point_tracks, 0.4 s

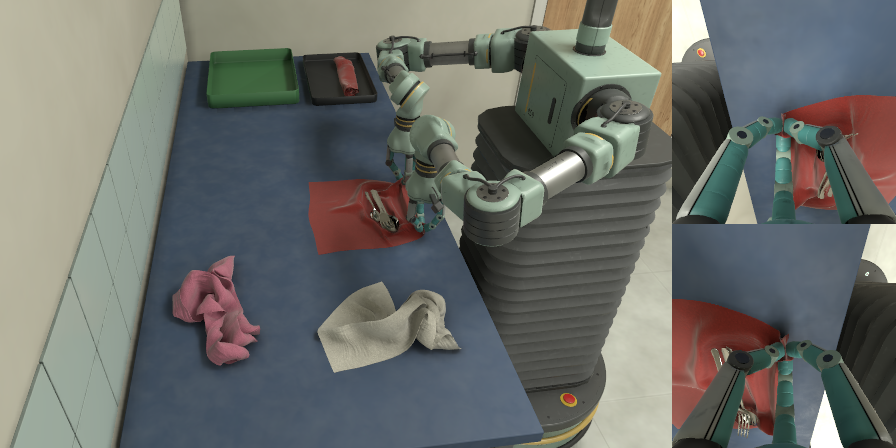R 176 -121 1550, 0 80 60, 93 22 -30, 1, tips 0 -6 147, 8 6 147, -7 6 147. L 202 3 1386, 0 79 61, -80 37 -48, 1, tips 0 7 147, 7 -5 147, -8 -6 146. Base. Camera 874, 0 -80 -61
0: (405.5, 135.8, 1.478)
1: (398.3, 175.8, 1.553)
2: (406.1, 177.4, 1.547)
3: (0.000, -0.006, 0.147)
4: (0.008, 0.006, 0.147)
5: (-0.007, 0.006, 0.147)
10: (426.2, 181.2, 1.313)
11: (418.1, 225.8, 1.381)
12: (424.7, 222.4, 1.391)
13: (0.000, 0.007, 0.147)
14: (0.007, -0.005, 0.147)
15: (-0.008, -0.006, 0.146)
base: (0.000, 0.000, 0.000)

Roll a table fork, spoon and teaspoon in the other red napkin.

0: (396.2, 126.6, 1.461)
1: (380.1, 165.5, 1.543)
2: (406.7, 171.0, 1.522)
3: (0.000, 0.029, 0.119)
4: (-0.032, -0.019, 0.104)
5: (0.031, -0.018, 0.105)
10: (417.3, 172.9, 1.290)
11: (401.5, 222.8, 1.346)
12: (424.1, 211.6, 1.380)
13: (0.000, -0.027, 0.119)
14: (-0.033, 0.019, 0.103)
15: (0.031, 0.017, 0.106)
